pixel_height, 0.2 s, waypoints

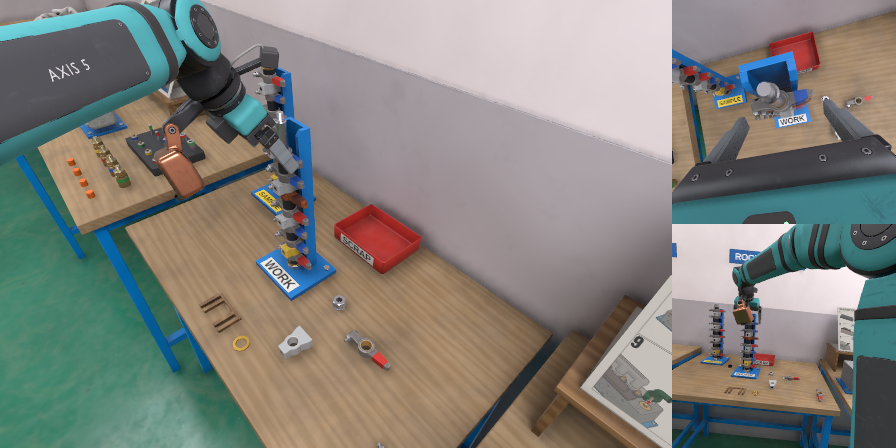R -110 321 562, 38 87 31, 64 0 -77, 104. Base. Camera 633, 0 65 76, 100 0 0

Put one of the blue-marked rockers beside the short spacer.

R282151303501500500500 B500500500
